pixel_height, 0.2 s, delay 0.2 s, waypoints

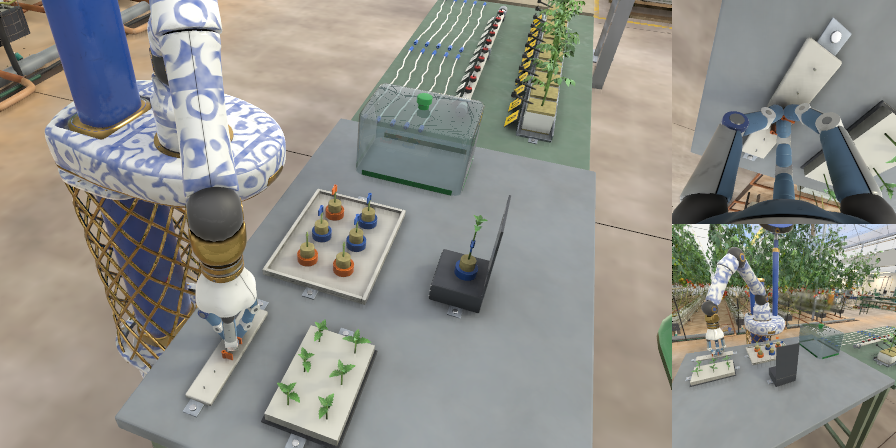R -147 693 538, -1 100 0, 94 1 -34, 3, tips 0 -10 146, 8 4 146, -9 5 146. Base. Camera 719, 2 65 76, 100 -3 0

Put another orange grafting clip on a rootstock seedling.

R244312056500529500497t500504498i494497496m506496496 B499499500
